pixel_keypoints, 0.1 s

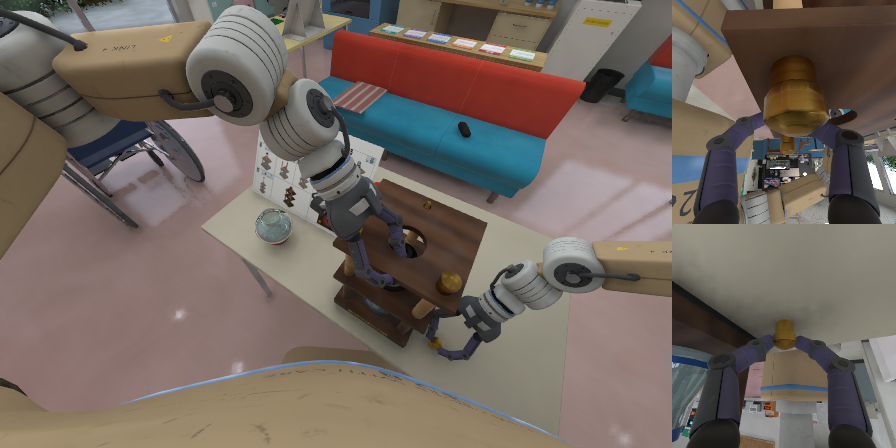R 237 276 546, -50 70 50, 48 71 -51, 21, tips 0 -18 145, 0 19 146. L 87 60 358, 54 73 42, 54 -68 49, 32, tips 0 23 146, 0 -26 146. Base. Head 4 54. Camera 634, 0 -58 -81

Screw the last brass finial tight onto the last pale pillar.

R645633473599665470607681483t500522490i500468484 L516468500560543490550571511t500478492i500534485 B500500500 E500500
